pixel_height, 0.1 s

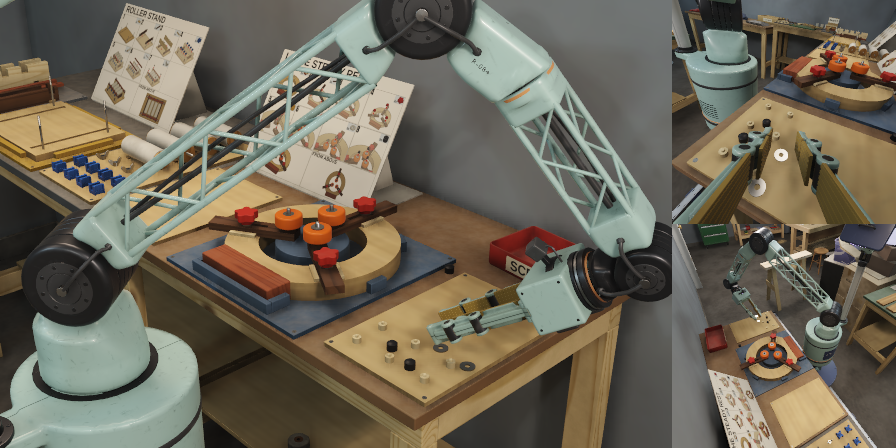R 178 776 1263, -74 54 40, 47 0 88, 39. Camera 827, 0 43 90, 100 1 0

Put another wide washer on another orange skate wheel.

R446331034500500499500
